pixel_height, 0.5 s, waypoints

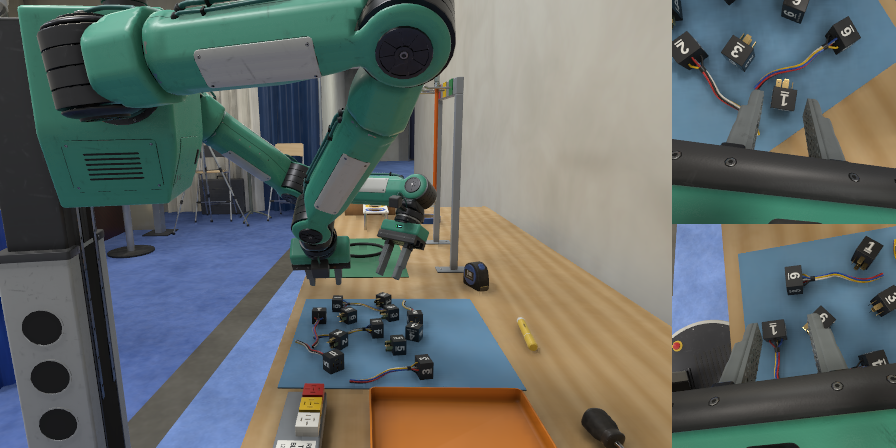R -29 308 898, 5 75 65, 100 -3 -5, 43. L 115 335 1015, -39 84 -38, -69 0 72, 37. Base. Camera 415, -1 21 98, 100 2 0

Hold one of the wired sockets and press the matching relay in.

R320290075491501503500 L388271081 B500500500
